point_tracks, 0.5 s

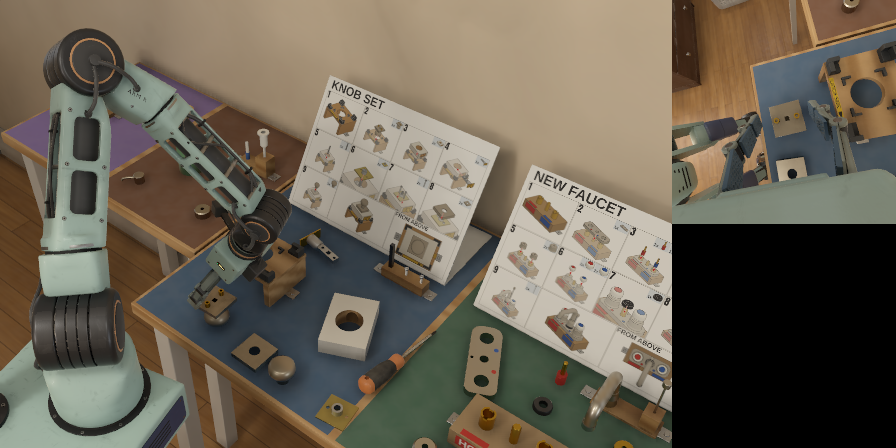R -228 114 1472, -42 45 79, 59 -52 61, 82. Base. Camera 1963, 1 -75 -66
0: (233.0, 257.6, 1.378)
1: (193.5, 300.3, 1.441)
2: (231.1, 269.2, 1.503)
base: (0.000, 0.000, 0.000)

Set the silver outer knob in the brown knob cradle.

0: (234.9, 267.2, 1.394)
1: (195.9, 309.1, 1.458)
2: (232.9, 278.0, 1.520)
